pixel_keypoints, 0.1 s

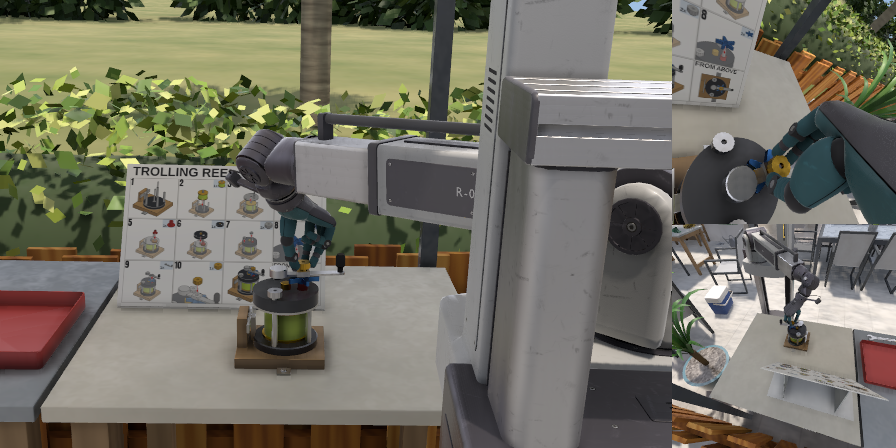R -58 64 1330, -4 96 29, 66 -19 73, 17, tips 15 31 122, 24 63 122, 5 63 122, -8 29 66, -17 31 57. Base. Camera 621, 3 -96 -29

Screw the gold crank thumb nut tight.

R468453501461553508473551495t500500500i499499500m500500500r500500502l500500501 B500500500
